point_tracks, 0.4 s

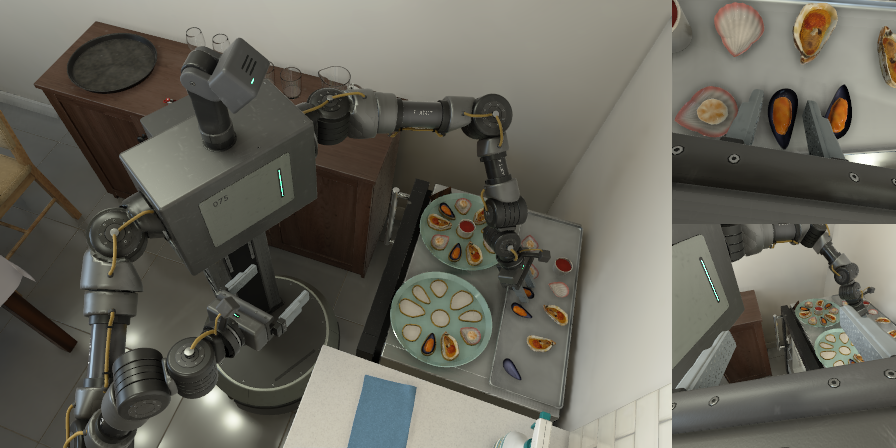R -109 111 920, 55 -55 63, 84 35 -43, 110. L 524 183 1381, 50 71 50, -54 71 -46, 43. Base. Camera 1256, 0 -54 -84
0: (230.5, 328.6, 0.844)
1: (248.2, 270.2, 0.948)
2: (304.2, 298.7, 0.893)
10: (511.9, 260.7, 1.322)
11: (522.1, 298.8, 1.367)
12: (530.5, 281.3, 1.396)
base: (0.000, 0.000, 0.000)

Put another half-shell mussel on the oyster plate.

0: (230.7, 328.8, 0.844)
1: (248.3, 270.3, 0.948)
2: (304.3, 298.9, 0.893)
10: (512.3, 261.0, 1.320)
11: (523.6, 296.4, 1.371)
12: (529.6, 283.8, 1.391)
